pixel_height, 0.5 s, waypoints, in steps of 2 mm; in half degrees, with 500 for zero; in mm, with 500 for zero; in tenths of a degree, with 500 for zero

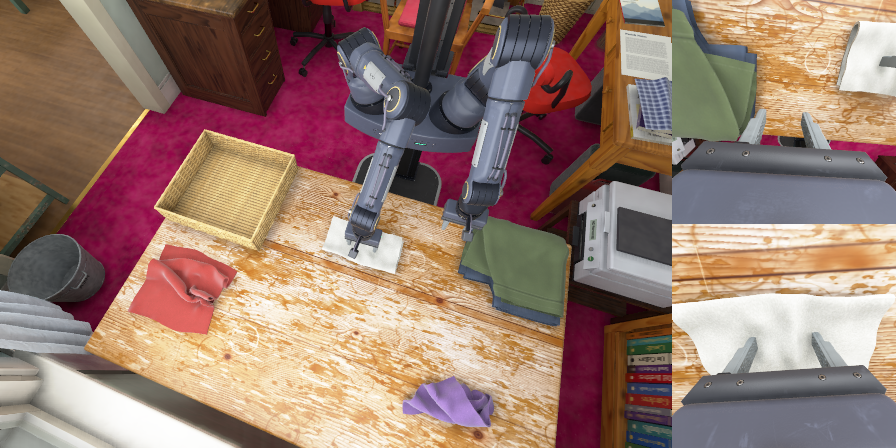R 48 1059 398, 0 100 0, -95 0 31, 79. L 322 926 398, 0 100 0, -94 0 33, 50. Base. Camera 1837, -4 91 41, 100 4 0

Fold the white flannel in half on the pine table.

R361244387499500501489 L454228456500501500500 B500500500
